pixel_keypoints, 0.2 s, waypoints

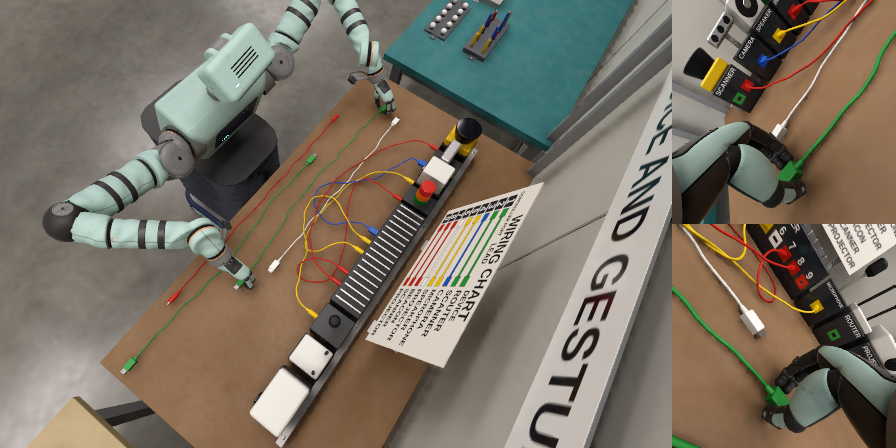R -268 159 1012, -13 48 87, 82 54 -18, 25, tips 12 20 104, 18 58 105, 3 58 105. L 168 -418 1269, 2 30 95, -71 -67 23, 24, tips 13 -21 104, 17 -58 105, 3 -58 105. Base. Camera 1025, 6 -37 -93

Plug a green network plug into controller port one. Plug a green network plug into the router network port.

R402556500402575499412586501t500504500i500496500m500495500 L549293500542322499549331501t500495500i500504500m500505500 B500500500
